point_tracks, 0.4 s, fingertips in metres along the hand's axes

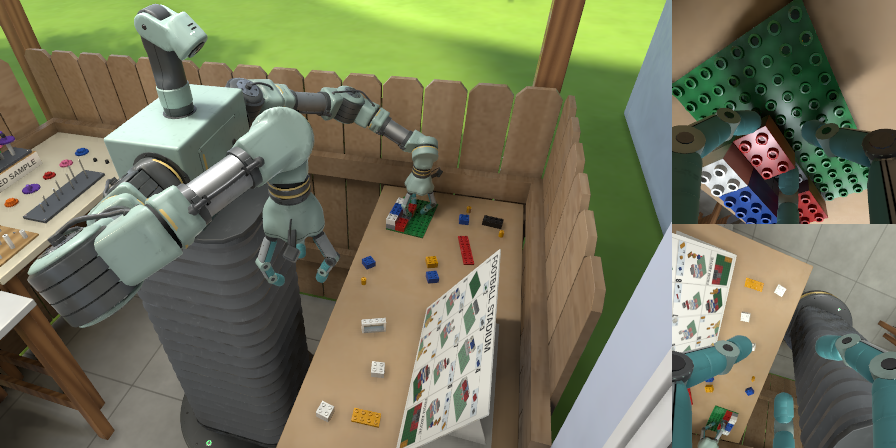R -59 71 755, 4 77 64, -89 -26 37, 60, tips 0 -38 146, 33 19 147, -33 19 146. L 272 -51 1586, -1 75 67, 91 28 -30, 43, tips 0 25 144, 30 -12 146, -29 -11 145. Base. Camera 1014, -5 -77 -64
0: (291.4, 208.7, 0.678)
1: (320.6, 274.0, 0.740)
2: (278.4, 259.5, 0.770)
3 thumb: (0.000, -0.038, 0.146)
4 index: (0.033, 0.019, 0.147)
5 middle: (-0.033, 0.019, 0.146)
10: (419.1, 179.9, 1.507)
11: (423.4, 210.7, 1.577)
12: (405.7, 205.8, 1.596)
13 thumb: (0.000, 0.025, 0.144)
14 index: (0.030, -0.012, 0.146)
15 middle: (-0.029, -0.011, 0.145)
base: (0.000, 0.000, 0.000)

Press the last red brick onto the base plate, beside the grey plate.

0: (291.5, 208.7, 0.679)
1: (320.8, 274.0, 0.740)
2: (278.4, 259.5, 0.770)
3 thumb: (0.000, -0.037, 0.146)
4 index: (0.034, 0.018, 0.147)
10: (417.8, 180.3, 1.508)
11: (420.1, 210.4, 1.581)
12: (406.7, 206.5, 1.596)
14 index: (0.019, -0.011, 0.143)
15 middle: (-0.019, -0.010, 0.143)
